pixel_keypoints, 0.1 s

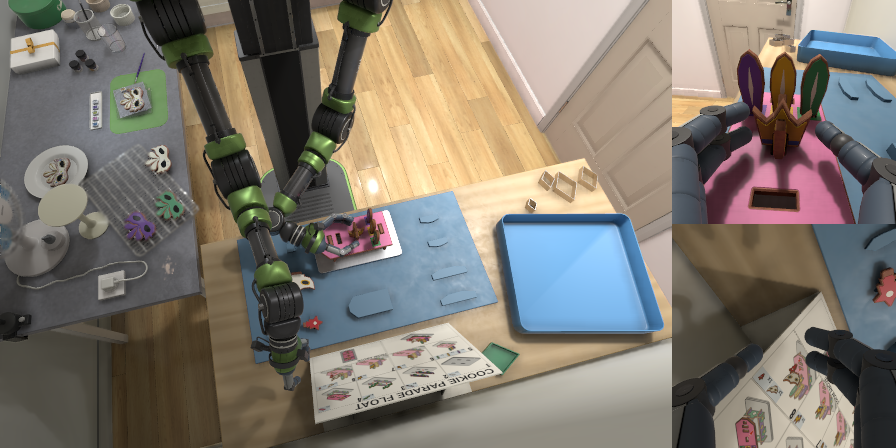R -90 348 934, 16 58 80, 17 -81 56, 36, tips 0 -27 146, 12 26 147, -12 26 147. L 45 26 1143, 94 -14 31, 25 90 -35, 55, tips 0 36 145, 12 -37 147, -12 -35 146. Base. Camera 1172, -1 -39 -92

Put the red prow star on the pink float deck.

R450689500t500500500i500500500m500500500 L462515477505531474501493483t500501500i500501500m500500500 B500500500
